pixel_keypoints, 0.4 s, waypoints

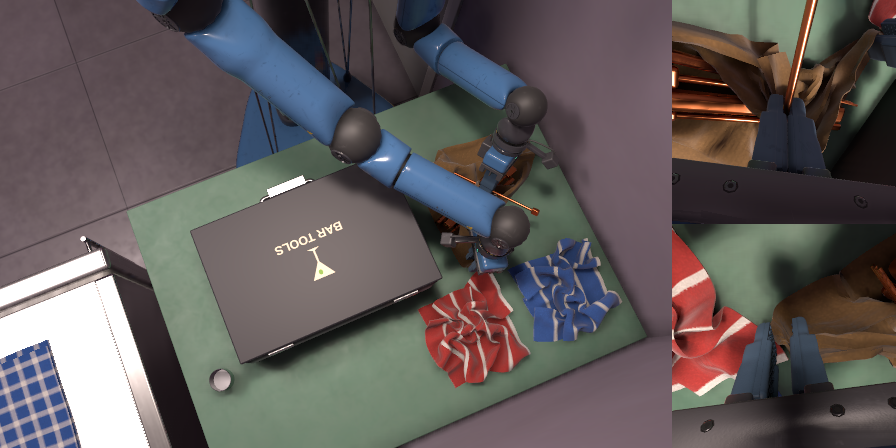R 295 80 1329, -6 33 94, -13 -94 32, 16. L 321 -75 1335, -15 65 75, -57 56 -60, 5. Base. Camera 1339, 0 -22 -97

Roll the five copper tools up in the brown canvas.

R654530491639567493637537493 L668384500647450501650443498 B500500500
